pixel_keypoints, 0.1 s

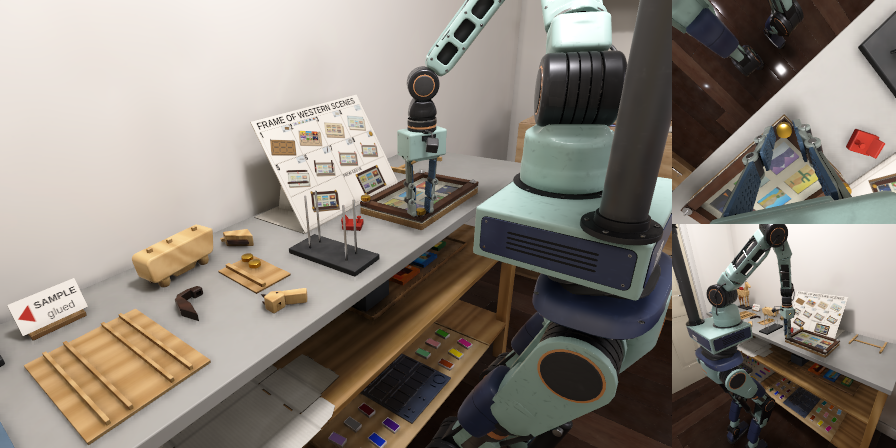R 203 -46 1077, 6 91 42, -93 20 -30, 33. Base. Camera 477, -6 -91 -41

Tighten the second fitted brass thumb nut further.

R584398500589465507576475493 B500500500
